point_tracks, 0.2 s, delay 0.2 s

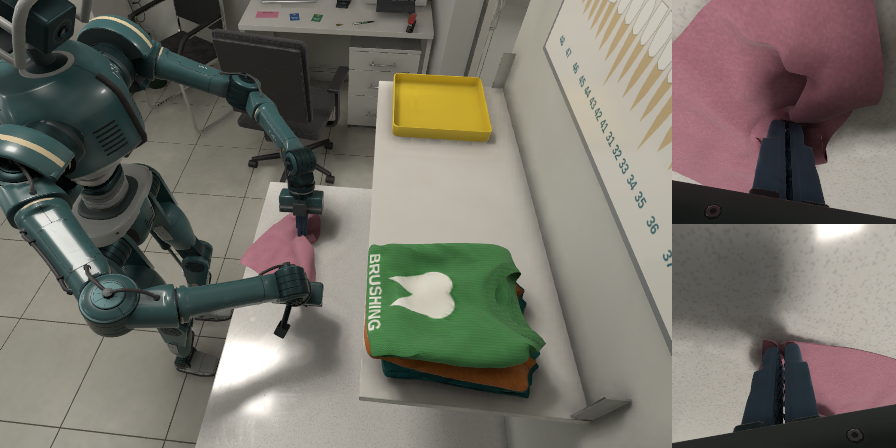R -82 181 968, 2 31 95, -100 -6 4, 4. L -92 22 1101, -3 84 54, 100 7 -5, 1. Base. Camera 1813, 0 -62 -78
0: (295.1, 290.5, 0.854)
1: (305.6, 298.6, 0.968)
2: (295.8, 297.9, 0.969)
10: (300.6, 192.2, 1.037)
11: (305.1, 231.3, 1.100)
12: (297.4, 230.8, 1.102)
base: (0.000, 0.000, 0.000)

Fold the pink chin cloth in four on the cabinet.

0: (295.1, 290.4, 0.855)
1: (304.8, 298.5, 0.968)
2: (296.5, 297.9, 0.969)
10: (300.4, 192.0, 1.036)
11: (307.8, 231.4, 1.100)
12: (294.6, 230.5, 1.101)
